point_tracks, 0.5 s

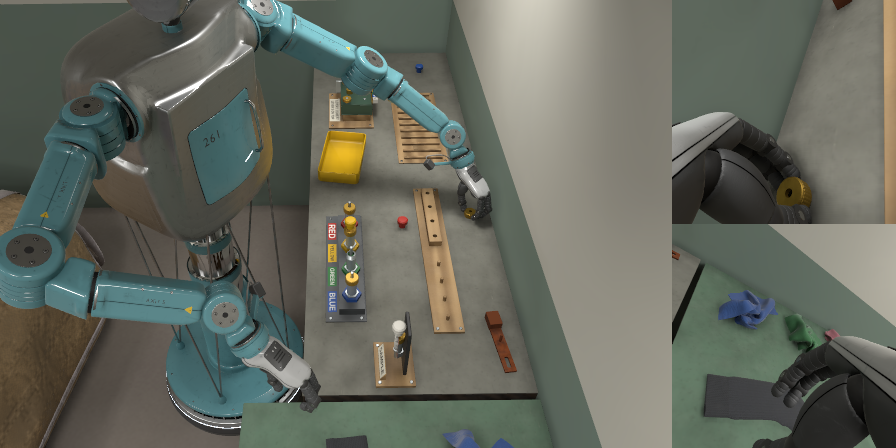R -76 293 1034, 1 71 71, 87 35 -36, 42, tips 15 18 124, 24 75 126, 7 76 125. L 364 -34 1619, 1 71 71, -71 -49 50, 23, tips 15 -27 124, 24 -65 125, 6 -66 125. Base. Camera 1139, -1 -71 -71
0: (286.8, 353.9, 0.949)
1: (276.4, 384.1, 1.045)
2: (306.5, 400.2, 1.023)
3: (0.015, 0.018, 0.124)
4: (0.024, 0.075, 0.126)
5: (0.007, 0.076, 0.125)
10: (476.1, 176.7, 1.535)
11: (462.8, 206.6, 1.630)
12: (475.8, 214.2, 1.608)
13: (0.015, -0.027, 0.124)
14: (0.024, -0.065, 0.125)
15: (0.006, -0.066, 0.125)
base: (0.000, 0.000, 0.000)

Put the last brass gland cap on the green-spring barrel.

0: (286.8, 353.8, 0.949)
1: (276.3, 384.0, 1.045)
2: (306.5, 400.1, 1.023)
10: (471.8, 169.9, 1.500)
11: (460.4, 202.3, 1.592)
12: (469.4, 206.9, 1.579)
13: (0.016, -0.039, 0.122)
14: (0.023, -0.058, 0.123)
15: (0.006, -0.060, 0.123)
